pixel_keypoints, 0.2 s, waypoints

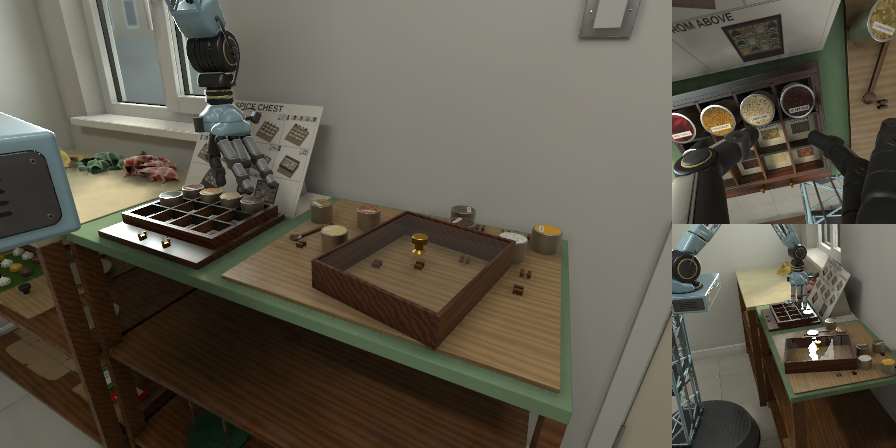R -248 -101 899, 2 93 37, 71 25 -66, 66, tips 0 -46 176, 30 123 159, 0 43 178, -30 124 157. Base. Camera 381, 0 -92 -40

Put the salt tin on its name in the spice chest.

R413359478408434477428444482t500500500i500503498m500500500r500499500 B500500500
